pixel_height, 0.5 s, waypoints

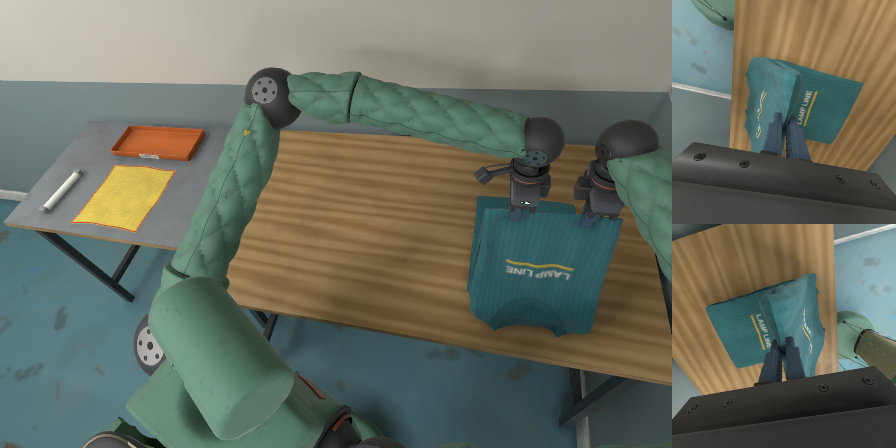R 406 763 516, 0 100 0, -25 0 -97, 7. L 272 763 549, 0 100 0, 25 0 97, 8. Base. Camera 1078, -13 80 59, 99 16 0

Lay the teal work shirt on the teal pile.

R564203187478500505498 L505198185479500506498 B500500500
